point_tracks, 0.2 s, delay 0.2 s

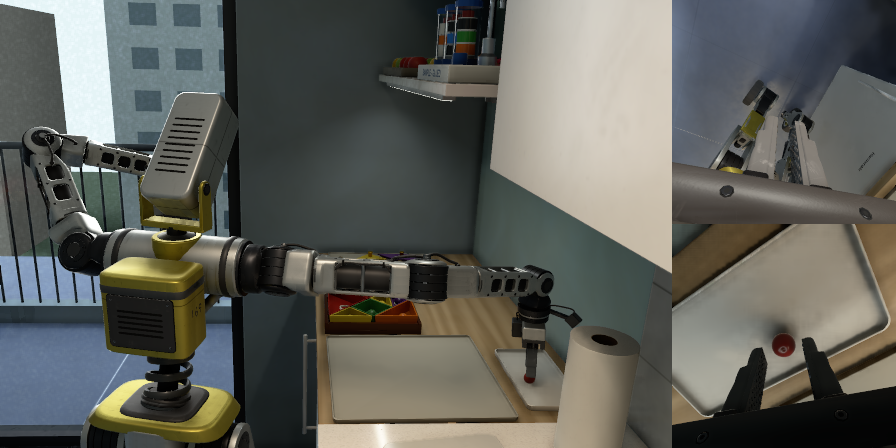R 445 327 1274, 4 97 25, -28 25 -92, 36. L -441 60 1497, -3 96 27, 97 -4 24, 14. Base. Camera 697, 2 -96 -27
0: (532.4, 317.4, 1.244)
1: (529.2, 360.0, 1.300)
2: (530.2, 372.0, 1.248)
10: (168.5, 201.8, 1.464)
11: (177.4, 244.9, 1.501)
12: (164.3, 245.6, 1.493)
base: (0.000, 0.000, 0.000)

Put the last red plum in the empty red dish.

0: (531.1, 325.4, 1.249)
1: (528.3, 367.6, 1.305)
2: (529.2, 379.8, 1.254)
